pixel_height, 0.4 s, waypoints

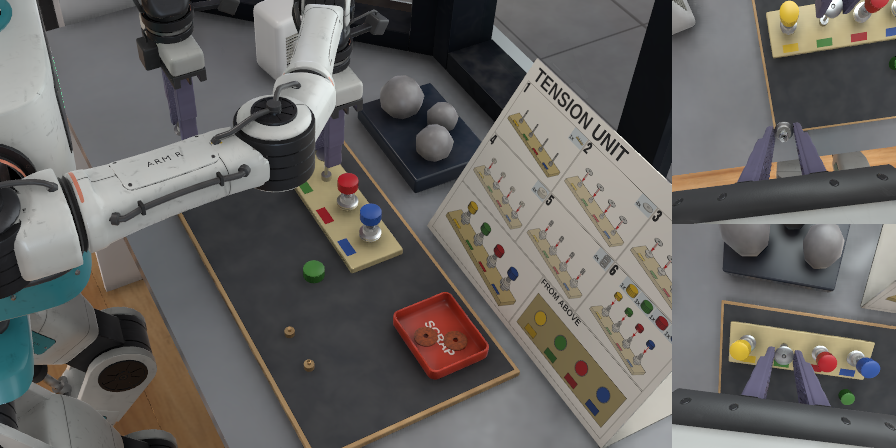R -8 983 1064, 0 100 0, 45 0 -89, 31. L -218 942 1074, 0 100 0, 46 0 -89, 31. Base. Camera 1066, 0 73 68, 100 -1 0

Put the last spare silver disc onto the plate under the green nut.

R326154072500499500497 L184122124499501500497 B500500500
